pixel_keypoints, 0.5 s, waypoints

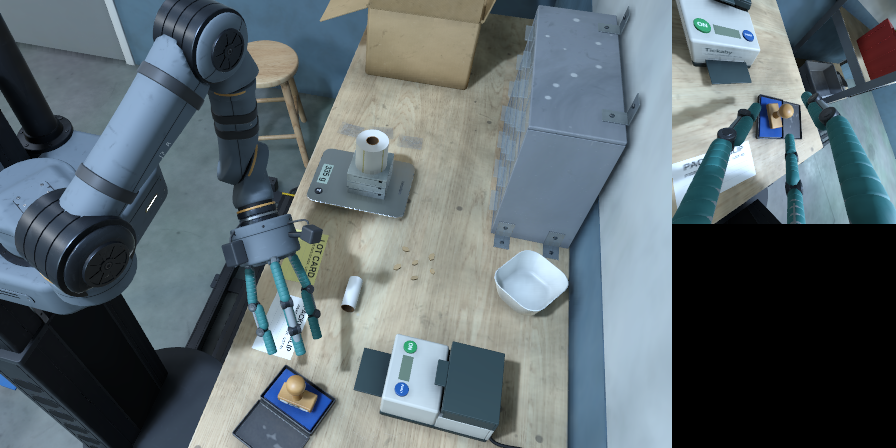R -65 187 873, 28 96 3, 20 -2 -98, 73. Camera 928, 0 -62 -78

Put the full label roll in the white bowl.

R442480557466571576493565553
